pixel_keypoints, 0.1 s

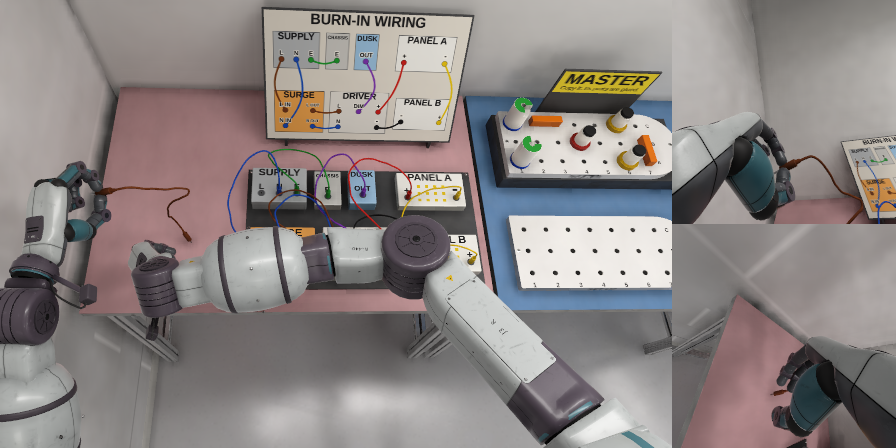R -352 84 1127, 28 2 96, -87 -42 26, 33, tips 21 31 153, 34 84 155, 9 85 154. L -413 -57 889, 24 -36 90, 26 92 29, 0, tips 26 -45 133, 30 -69 134, 9 -56 78. Base. Camera 1201, 7 -41 -91

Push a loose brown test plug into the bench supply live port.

R301544532343543530326535528t500500500i500500500m500500500 L213485499266458499262442499t502491496i501511492m500500501 B500500500
